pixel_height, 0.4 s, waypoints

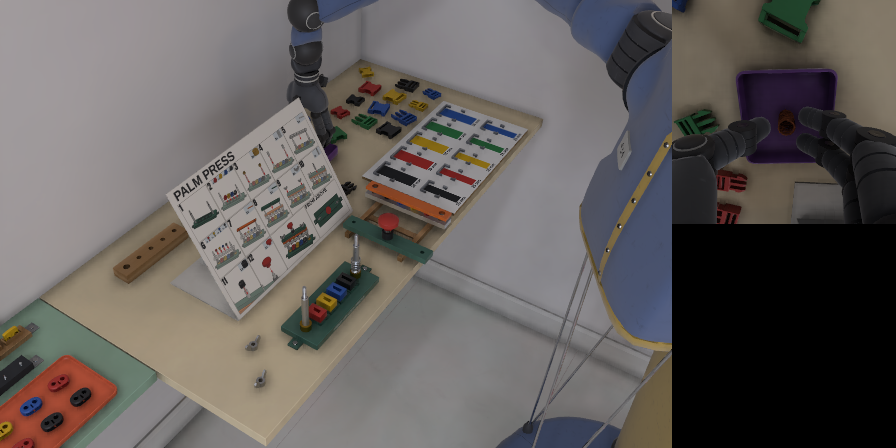R -74 1104 1594, -1 100 -1, 82 0 -57, 28, tips 0 -26 176, 15 24 178, -15 25 178. Camera 1156, 0 65 76, 100 0 0

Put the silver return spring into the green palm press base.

R310120097501528501501t500499500i500501500m500501500
